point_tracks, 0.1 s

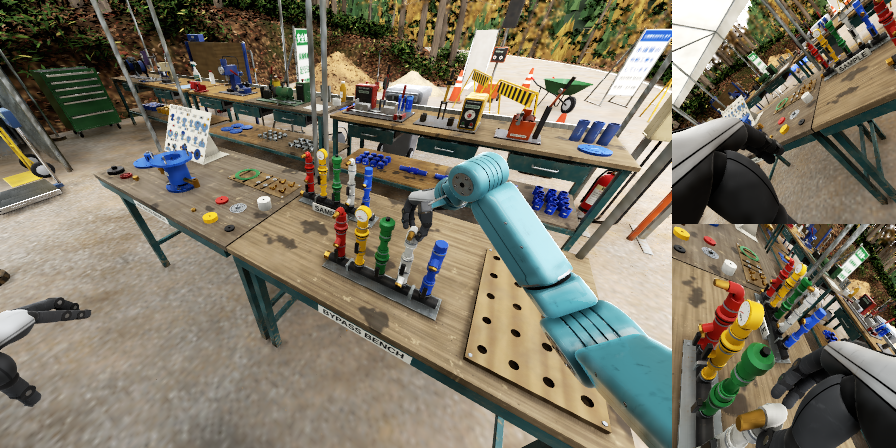R 193 14 610, -3 79 61, -22 -60 77, 34, tips 15 22 125, 25 71 126, 6 72 126. L -431 197 382, -1 60 80, 3 80 -60, 96, tips 15 12 123, 21 -106 124, 4 -106 125. Base. Head -8 38. Camera 619, 0 -79 -61
0: (425.6, 185.8, 0.536)
1: (418.7, 235.8, 0.589)
2: (408.5, 222.2, 0.630)
3: (0.015, 0.022, 0.125)
4: (0.025, 0.071, 0.126)
5: (0.006, 0.072, 0.126)
10: (-35.9, 330.9, 0.286)
11: (29.2, 396.8, 0.347)
12: (78.2, 312.7, 0.417)
13: (0.015, 0.012, 0.123)
14: (0.021, -0.106, 0.124)
15: (0.004, -0.106, 0.125)
base: (0.000, 0.000, 0.000)
head: (-0.139, 0.661)

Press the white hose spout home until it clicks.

0: (427.9, 174.8, 0.521)
1: (421.0, 227.7, 0.572)
2: (409.7, 213.3, 0.617)
3: (0.015, 0.021, 0.125)
4: (0.024, 0.073, 0.126)
5: (0.006, 0.074, 0.126)
10: (-36.0, 331.0, 0.286)
11: (29.1, 396.8, 0.347)
12: (78.1, 312.8, 0.417)
head: (-0.138, 0.661)
